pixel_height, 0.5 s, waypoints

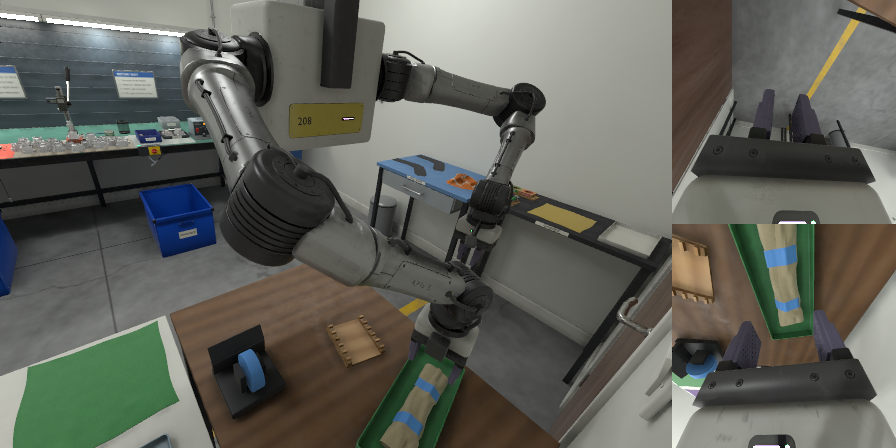R 226 483 371, 0 100 0, 81 0 -59, 66. L 392 435 663, 0 100 0, -71 0 70, 25. Base. Camera 644, 4 48 87, 100 -8 0

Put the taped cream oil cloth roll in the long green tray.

done
